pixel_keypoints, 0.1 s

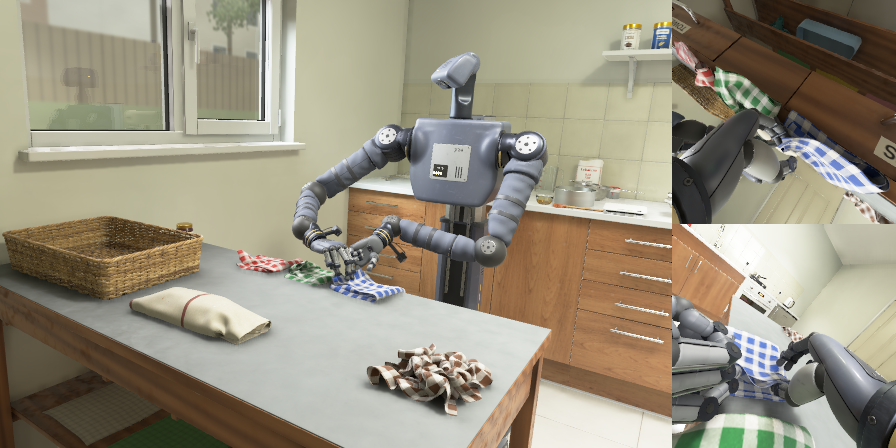R 25 148 1399, 29 91 -28, 50 -40 -77, 25, tips 15 27 125, 23 67 126, 6 67 125, -10 40 65, -21 39 59. L 78 136 1475, -10 36 -93, 86 -43 -26, 25, tips 15 -27 124, 24 -67 125, 7 -67 125, -10 -41 65, -21 -39 59. Base. Camera 463, 4 -98 -21

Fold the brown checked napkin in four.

R496519500505581498511576502t500500500i500500499m500499500r500500501l500500500 L528543500532565501520572499t500500500i500501500m500501500r500500501l500500500 B500500500
